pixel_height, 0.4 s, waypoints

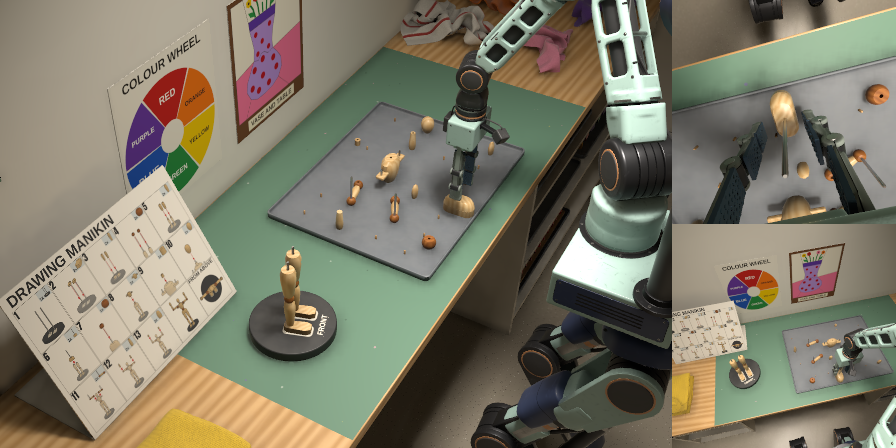R 277 1255 1587, 0 100 0, -50 0 -87, 49. Base. Camera 1339, 0 65 76, 100 0 0

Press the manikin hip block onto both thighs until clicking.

R459198041500500500500
